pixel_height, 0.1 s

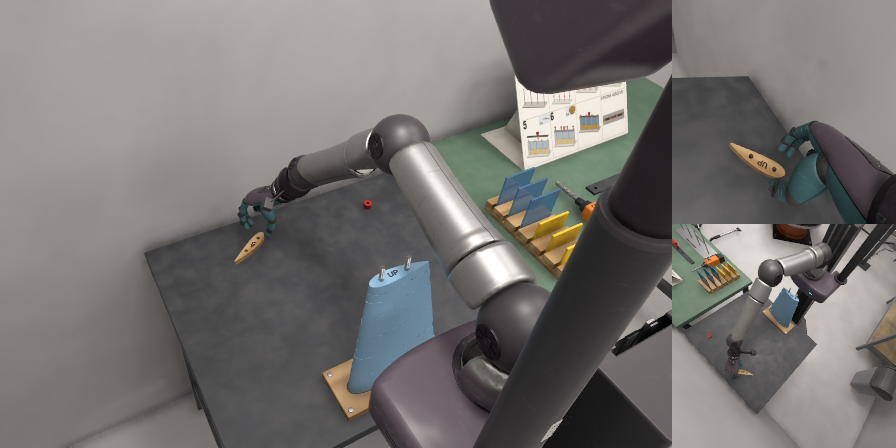R -146 986 961, -5 99 -9, -86 0 51, 41, tips 15 19 124, 24 75 125, 7 75 125, -10 40 66, -22 39 59. Base. Camera 1041, 3 71 71, 100 -4 0

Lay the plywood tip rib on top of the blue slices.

R258227055500500500501t500500500i500501499m500500500r500500500l500500500 B500501500
